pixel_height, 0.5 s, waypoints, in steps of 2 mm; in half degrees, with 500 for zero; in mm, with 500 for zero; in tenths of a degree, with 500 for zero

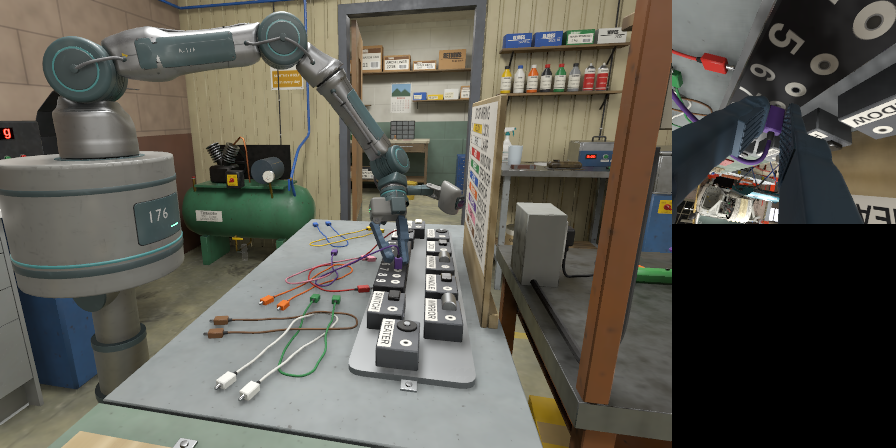R 142 311 863, 4 80 -60, 100 0 7, 16. Base. Camera 1237, 0 25 97, 100 2 0

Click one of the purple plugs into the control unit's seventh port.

R398263457500500500484 B500500500
